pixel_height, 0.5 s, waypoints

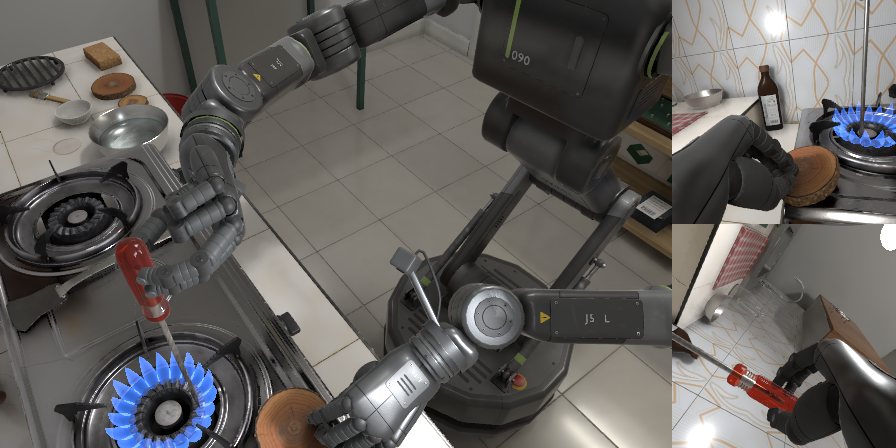R -167 340 280, -61 3 -79, 79 -1 -61, 17, tips 15 31 124, 24 63 125, 6 63 125, -10 43 56, -22 41 51. L -20 582 252, -64 77 1, 46 38 81, 0, tips 14 -43 123, 22 -51 126, 4 -50 125, -13 -51 122, -28 -53 109. Base. Camera 683, 0 72 70, 100 1 0

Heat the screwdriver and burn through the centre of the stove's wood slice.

R143267343500500500485t502524491i498488496m499488494r500500500l501499501 L321418096501500500500t500499500i499502500m500500500r500499500l500500500 B500500500
